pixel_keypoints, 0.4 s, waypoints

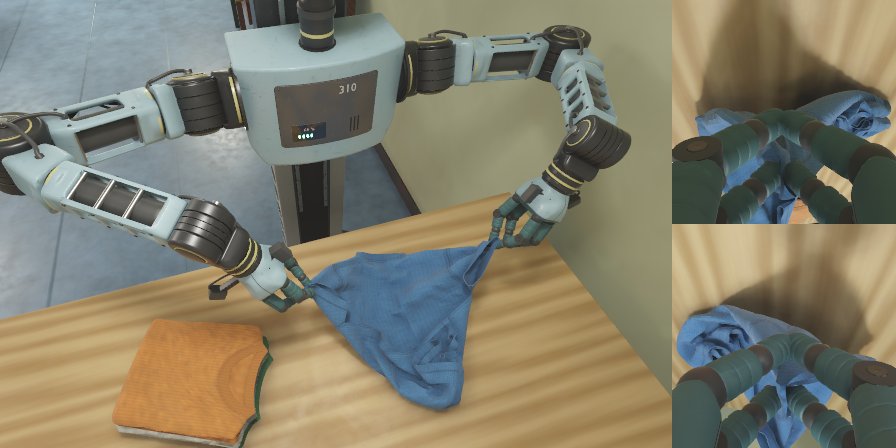R -65 119 645, 49 49 72, -30 -68 67, 0, tips 19 -1 131, 19 8 133, -19 8 133, -19 -8 133. L 323 31 714, -40 73 55, 29 68 -67, 0, tips 19 4 131, 19 -5 133, -19 -7 133, -19 7 133. Base. Camera 1567, 1 -60 -80

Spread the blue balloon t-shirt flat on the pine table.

R404540418460599413458585417t500527480i500458466m500457465r500543465 L735421440689510427681499431t500474481i500543464m500544463r500456463 B500500500
